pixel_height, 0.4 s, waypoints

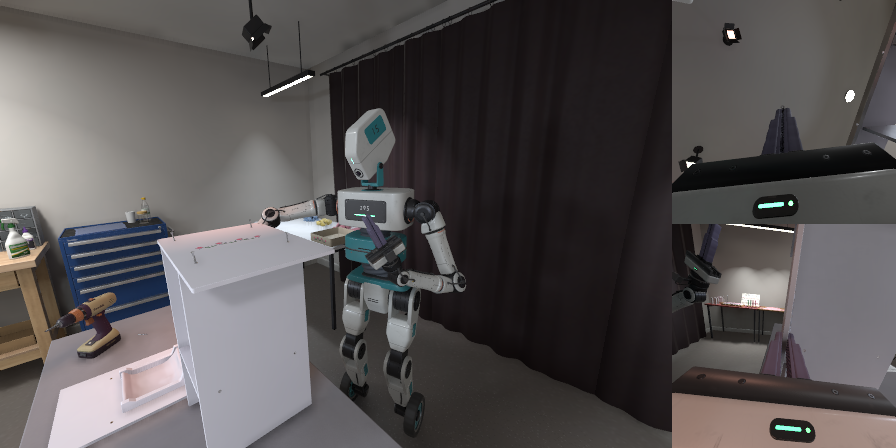R -285 453 959, 62 -1 -78, -78 5 -62, 9. L 96 188 892, -45 -87 -21, -83 49 -26, 2. Base. Camera 703, -1 22 98, 100 3 0

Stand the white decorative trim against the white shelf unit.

R259290248497501504491 L366219514500500500498 B500500500
